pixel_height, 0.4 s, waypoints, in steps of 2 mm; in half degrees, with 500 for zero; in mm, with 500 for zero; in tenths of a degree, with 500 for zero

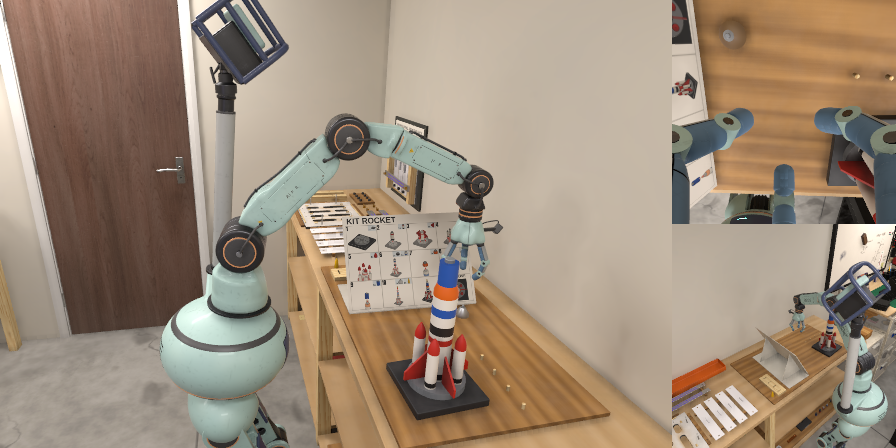R 360 524 1099, 1 100 0, -25 0 -97, 54, tips 0 -35 147, 30 18 147, -31 18 147. Base. Camera 1595, 1 34 94, 100 -2 0

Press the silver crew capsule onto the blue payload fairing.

R463293474501500501501t500500500i500500500m500500500 B500500500
